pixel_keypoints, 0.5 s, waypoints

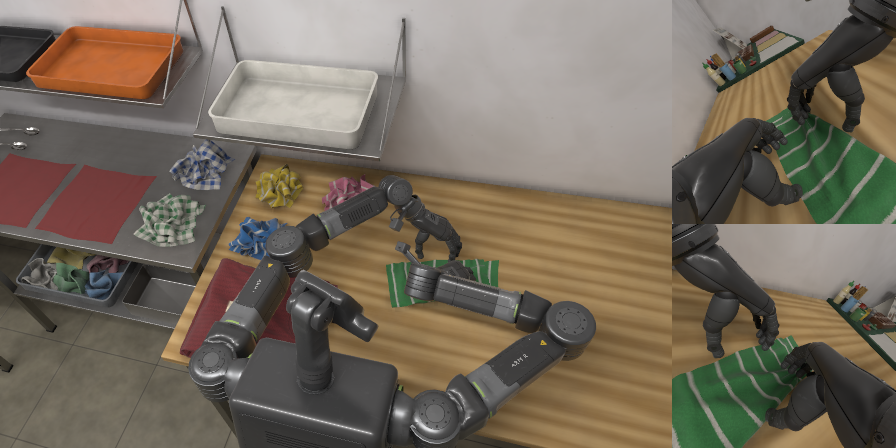R 277 154 1444, 4 46 89, 85 -48 21, 63, tips 15 8 124, 21 86 125, 4 86 125, -13 86 122, -27 89 109. L 263 84 1504, 10 77 63, -96 -9 25, 63, tips 15 -8 125, 21 -86 125, 4 -86 125, -13 -86 122, -27 -89 109. Base. Camera 1293, -10 -62 -78

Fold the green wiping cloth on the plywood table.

R611570516589609516619586514i500500500m500499500r500500500l500500500 L600504512581553512616559511i500500500m500500500l500501500 B500500500
